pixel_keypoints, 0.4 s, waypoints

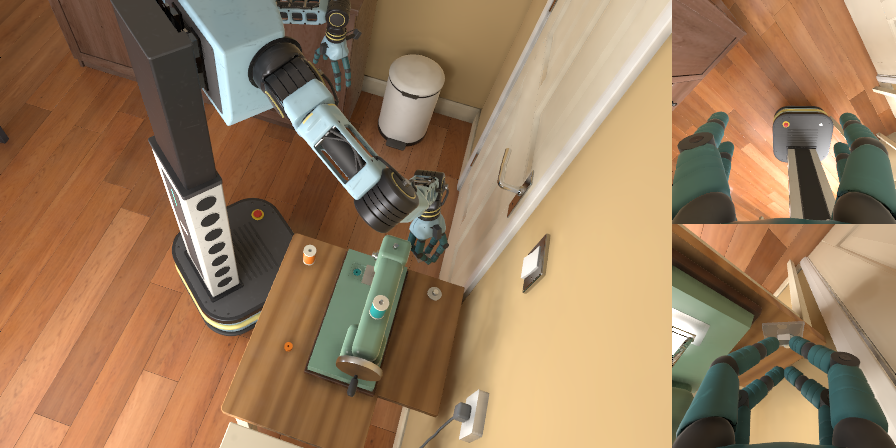R 237 81 1378, 9 78 62, 91 -31 26, 9, tips 18 -12 130, 19 13 131, -19 7 129, -19 -7 129. L -13 -475 1653, -9 50 86, 54 75 -38, 112, tips 19 66 131, 19 -66 131, -19 -66 131, -19 66 131. Base. Camera 1308, 8 -50 -86

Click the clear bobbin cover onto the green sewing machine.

R549461507552516510557510510t500504498i500492497m500498499r500502499 L498226500506292500484252500 B500500500
